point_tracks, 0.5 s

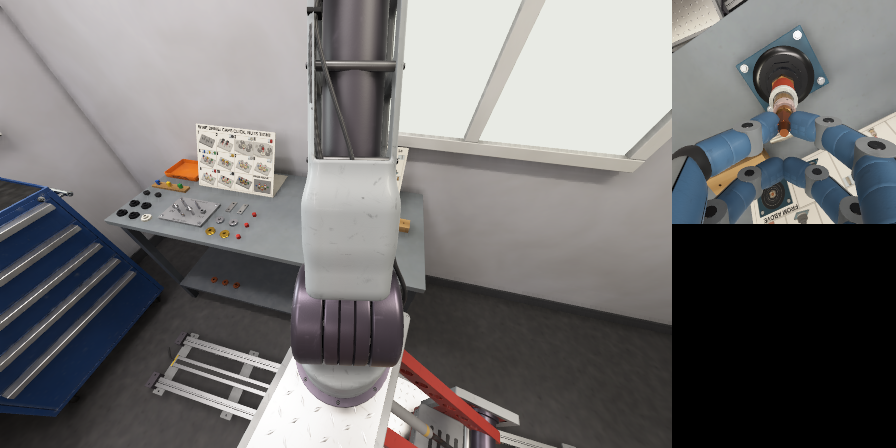R 28 -112 752, 0 69 73, -73 -50 47, 4, tips 19 -9 146, 18 10 146, -18 4 146, -18 -6 146. Base. Camera 1518, 0 -69 -72
0: (344.6, 157.5, 0.665)
1: (346.0, 191.1, 0.747)
2: (340.7, 188.1, 0.758)
3: (0.019, -0.009, 0.146)
4: (0.018, 0.010, 0.146)
5: (-0.018, 0.004, 0.146)
6: (-0.018, -0.006, 0.146)
base: (0.000, 0.000, 0.000)

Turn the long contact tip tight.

0: (346.6, 161.1, 0.652)
1: (344.3, 195.1, 0.733)
2: (345.9, 191.4, 0.746)
3: (0.019, 0.003, 0.140)
4: (0.018, -0.008, 0.137)
5: (-0.018, -0.013, 0.137)
6: (-0.018, 0.011, 0.137)
